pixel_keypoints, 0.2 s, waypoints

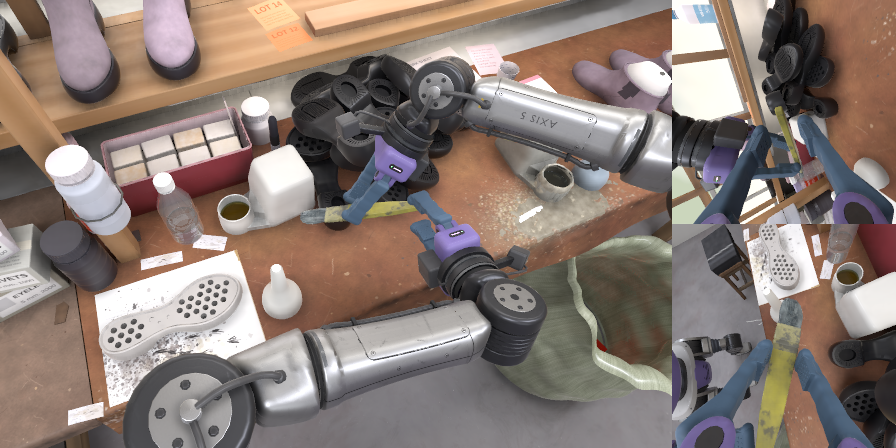R 28 -29 673, -49 66 57, 7 -62 78, 30. L 122 -12 645, -27 -55 79, 18 78 60, 35. Camera 766, 3 -52 -86

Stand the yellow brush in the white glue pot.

R565377497518475515519462481 L614539542577490536574445538
